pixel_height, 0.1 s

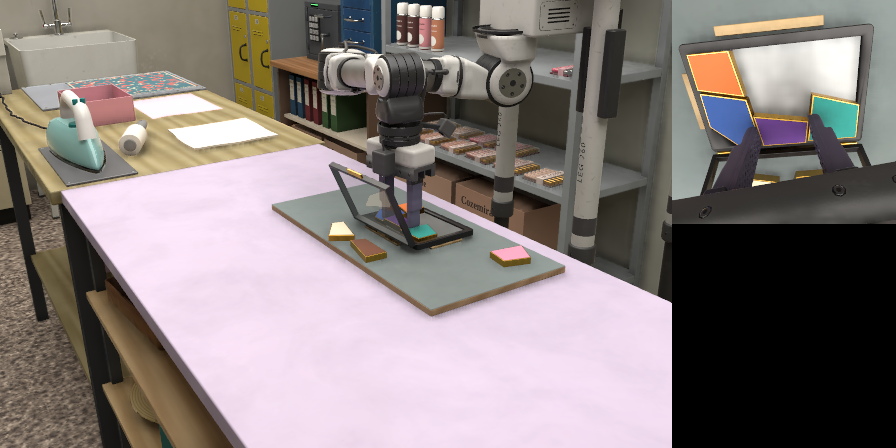R 91 425 1102, 1 100 -1, 61 -1 -79, 49. Camera 468, -1 37 93, 100 3 0

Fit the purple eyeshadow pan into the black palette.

R398214043500499500498
